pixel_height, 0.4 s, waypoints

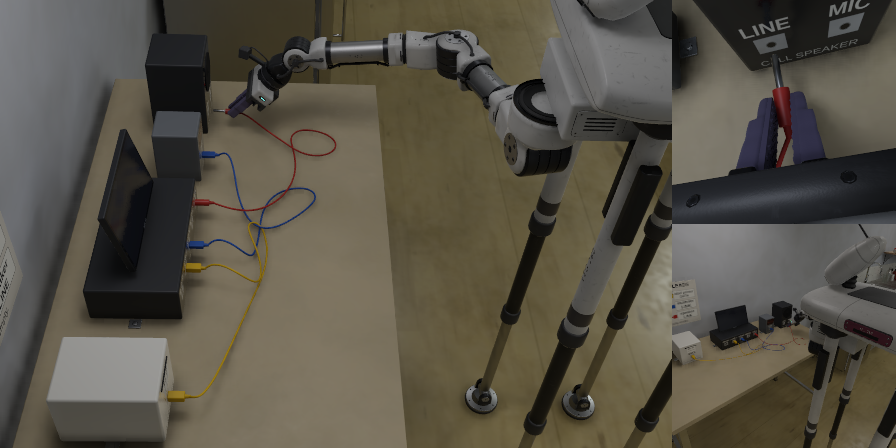R -191 1252 1593, -68 73 -1, -1 0 100, 12. Base. Camera 1304, 3 72 70, 100 -4 0

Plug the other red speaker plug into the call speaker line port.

R229108054500501493488 B500500500
